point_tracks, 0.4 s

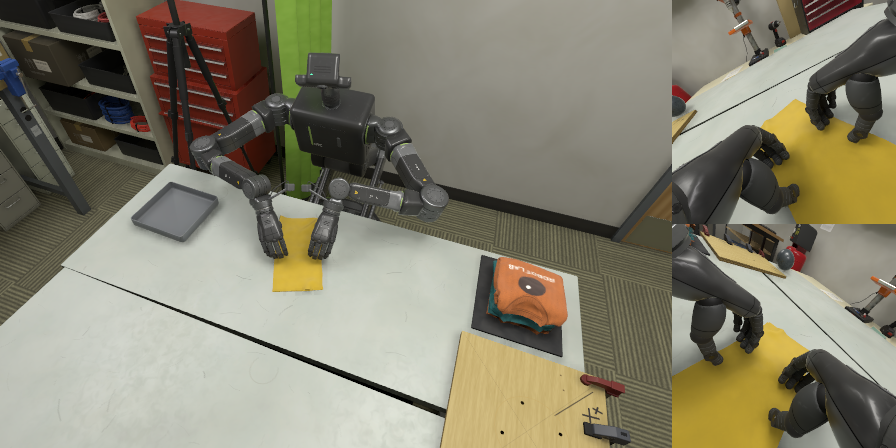R -178 80 1297, 18 69 70, 24 66 -71, 36, tips 15 21 125, 21 72 125, 4 72 126, -13 73 122, -27 75 109. L -72 83 1298, -23 68 70, 23 -66 72, 36, tips 15 -21 124, 21 -72 125, 4 -72 126, -12 -73 121, -28 -75 110. Base. Camera 1026, 2 -68 -73
0: (271.2, 222.1, 1.212)
1: (280.7, 240.9, 1.317)
2: (283.2, 252.7, 1.277)
3: (0.015, 0.021, 0.125)
4: (0.021, 0.072, 0.125)
5: (0.004, 0.072, 0.126)
6: (-0.013, 0.073, 0.122)
7: (-0.027, 0.075, 0.109)
10: (320.7, 223.3, 1.214)
11: (315.7, 241.8, 1.318)
12: (311.3, 253.6, 1.278)
13: (0.015, -0.021, 0.124)
14: (0.021, -0.072, 0.125)
15: (0.004, -0.072, 0.126)
16: (-0.012, -0.073, 0.121)
17: (-0.028, -0.075, 0.110)
base: (0.000, 0.000, 0.000)

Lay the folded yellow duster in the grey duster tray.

0: (271.4, 223.1, 1.216)
1: (280.8, 241.7, 1.320)
2: (283.3, 253.6, 1.281)
5: (0.004, 0.071, 0.126)
10: (320.7, 224.4, 1.218)
11: (315.8, 242.7, 1.322)
12: (311.3, 254.6, 1.282)
14: (0.021, -0.073, 0.125)
